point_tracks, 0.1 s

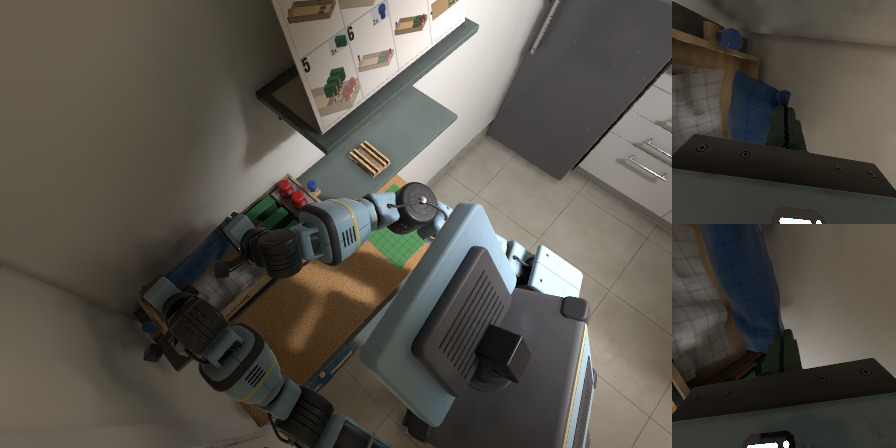R -247 18 825, -71 -17 68, -40 -70 -59, 2. L -371 131 776, -69 -19 69, -40 -69 -60, 3. Base. Camera 1978, -4 -44 -90
0: (252.6, 242.4, 0.744)
1: (224.5, 234.6, 0.832)
2: (218.5, 227.5, 0.819)
10: (177.8, 307.3, 0.693)
11: (150.2, 283.6, 0.769)
12: (157.8, 290.1, 0.783)
base: (0.000, 0.000, 0.000)

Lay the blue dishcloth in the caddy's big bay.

0: (244.8, 235.0, 0.756)
1: (219.6, 230.1, 0.848)
2: (213.4, 222.8, 0.835)
10: (171.2, 297.8, 0.707)
11: (146.2, 276.7, 0.786)
12: (154.6, 284.2, 0.800)
